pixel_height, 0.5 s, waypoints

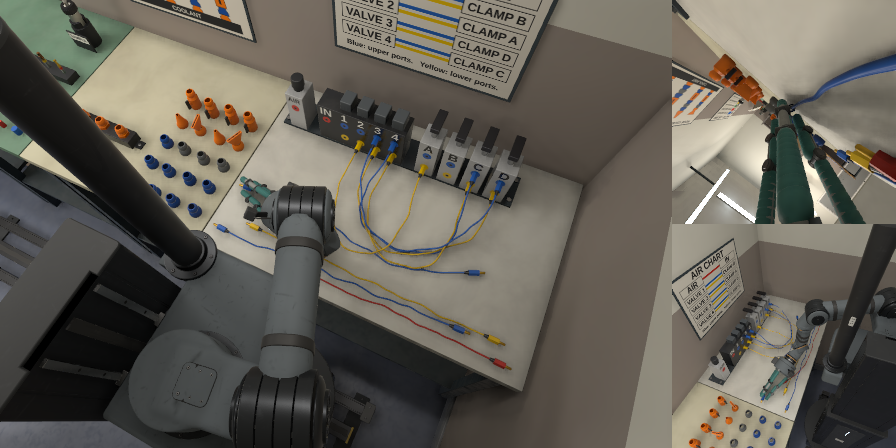R -269 954 543, -65 38 66, 27 93 -27, 27. Base. Camera 979, -4 91 41, 100 5 0

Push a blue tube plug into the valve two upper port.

R249187017500500500473
